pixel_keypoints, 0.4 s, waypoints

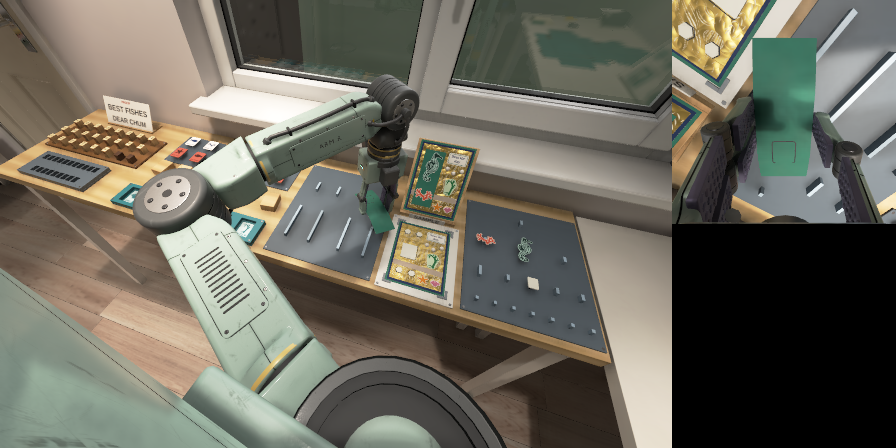R 92 -47 656, 0 63 77, -95 24 -21, 48. Base. Camera 549, 0 -64 -77

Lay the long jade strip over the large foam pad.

R580447430583509422554503456 B500500500
